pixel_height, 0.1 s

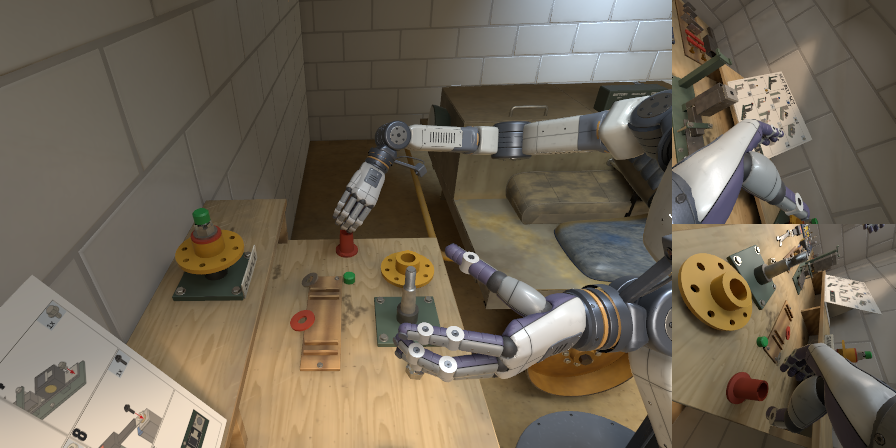R 14 556 845, -53 84 8, -15 0 -99, 56, tips 15 12 124, 21 82 125, 4 82 125, -13 82 122, -28 84 109. L 87 288 302, -84 -15 51, 53 -15 83, 96, tips 15 12 123, 21 -106 124, 4 -106 125, -13 -107 122, -28 -104 102. Base. Camera 658, -2 56 83, 100 4 0

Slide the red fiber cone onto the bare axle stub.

R348217101500500500501t500500500i500500500m500500500r500500500l500500500 L434291370 B500500500
